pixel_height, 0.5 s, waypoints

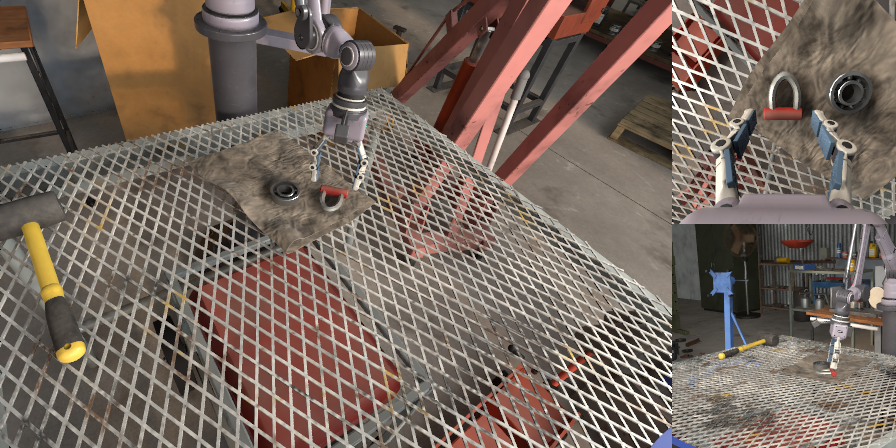R 67 502 617, -3 98 -20, -99 1 17, 73. Camera 553, 10 72 69, 99 -13 0

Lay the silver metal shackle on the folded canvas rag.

R343132159500500500532
